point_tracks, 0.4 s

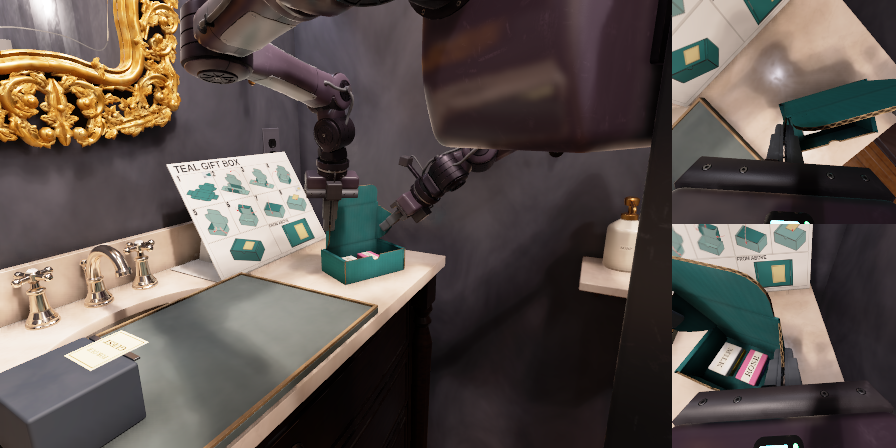R 125 2 994, -57 55 61, 58 -26 77, 2. L -16 1 899, -6 90 44, 99 -2 17, 2. Base. Camera 344, -3 -97 -24
0: (419.0, 195.6, 0.921)
1: (383.1, 225.2, 0.985)
2: (387.4, 222.8, 1.002)
10: (331.1, 172.7, 0.847)
11: (332.8, 223.3, 0.901)
12: (323.2, 223.4, 0.898)
base: (0.000, 0.000, 0.000)

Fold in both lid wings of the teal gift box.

0: (413.8, 215.2, 0.880)
1: (380.5, 230.5, 0.977)
2: (387.1, 229.3, 0.987)
10: (348.9, 183.9, 0.825)
11: (340.0, 228.2, 0.900)
12: (332.6, 229.7, 0.889)
